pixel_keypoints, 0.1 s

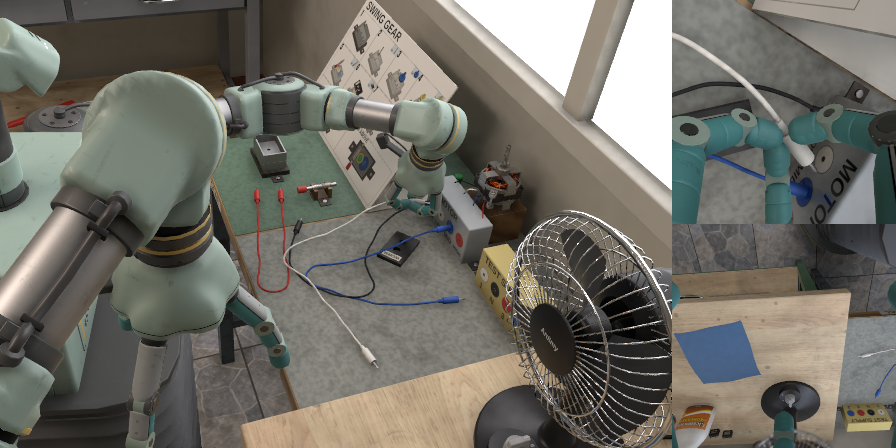R -128 125 589, -7 76 65, 24 -62 75, 142, tips 0 -82 147, 71 41 147, -71 41 147. L 140 -38 1317, -9 50 86, 19 -84 51, 4, tips 0 12 132, 5 -6 132, -5 -8 132. Camera 881, 7 -76 -65

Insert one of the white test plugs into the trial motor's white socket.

R338567500 L591427512580464515577491509t500478481i474518468m523519470
